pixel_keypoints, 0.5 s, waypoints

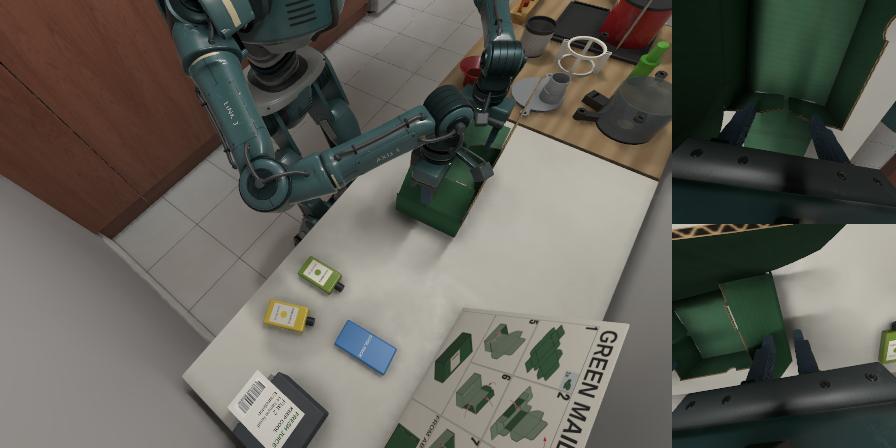R 195 -66 677, 12 51 85, -55 75 -37, 25. L 336 -212 806, 9 49 87, -81 -47 35, 70. Base. Camera 710, -8 -49 -87

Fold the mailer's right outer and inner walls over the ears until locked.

R592397577607436558589481535 L647317515614364514651387513
